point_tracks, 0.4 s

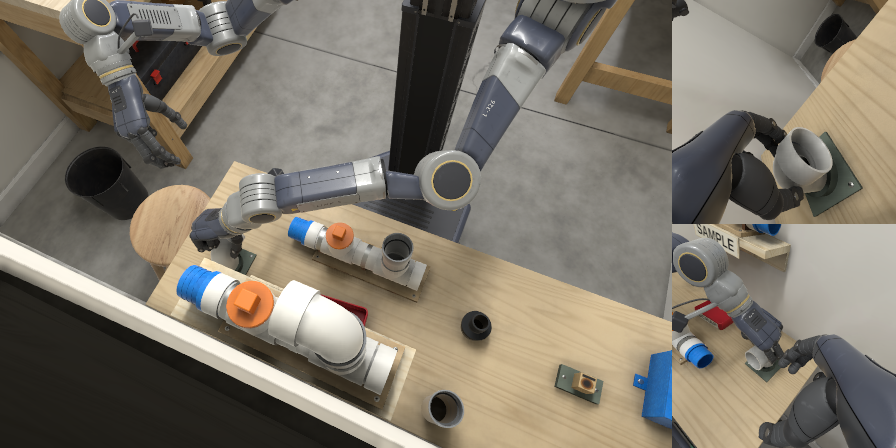R -308 -158 809, 48 39 79, -7 91 -41, 68, tips 15 5 124, 24 88 125, 6 88 125, -10 40 66, -22 39 59. L -237 50 876, -8 67 74, 91 34 -22, 41, tips 15 -19 124, 25 -76 125, 7 -74 125, -10 -41 57, -21 -41 52. Base. Camera 884, -6 -41 -91
0: (119.7, 102.4, 0.715)
1: (179.9, 122.1, 0.827)
2: (169.5, 160.3, 0.791)
3: (0.015, 0.005, 0.124)
4: (0.024, 0.088, 0.125)
5: (0.006, 0.088, 0.125)
6: (-0.010, 0.040, 0.066)
7: (-0.022, 0.039, 0.059)
10: (213.3, 206.4, 0.788)
11: (233.8, 252.2, 0.870)
12: (208.8, 241.7, 0.883)
13: (0.015, -0.019, 0.124)
14: (0.025, -0.076, 0.125)
15: (0.007, -0.074, 0.125)
16: (-0.010, -0.041, 0.057)
17: (-0.021, -0.041, 0.052)
base: (0.000, 0.000, 0.000)

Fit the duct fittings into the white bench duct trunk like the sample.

0: (119.9, 102.3, 0.715)
1: (180.0, 121.9, 0.827)
2: (169.5, 160.3, 0.791)
3: (0.014, 0.005, 0.124)
5: (0.006, 0.089, 0.125)
7: (-0.021, 0.039, 0.059)
10: (233.0, 195.2, 0.735)
11: (249.5, 243.7, 0.818)
12: (229.2, 235.4, 0.828)
13: (0.019, -0.055, 0.112)
14: (0.022, -0.055, 0.120)
15: (0.006, -0.059, 0.120)
16: (-0.011, -0.043, 0.056)
17: (-0.021, -0.042, 0.050)
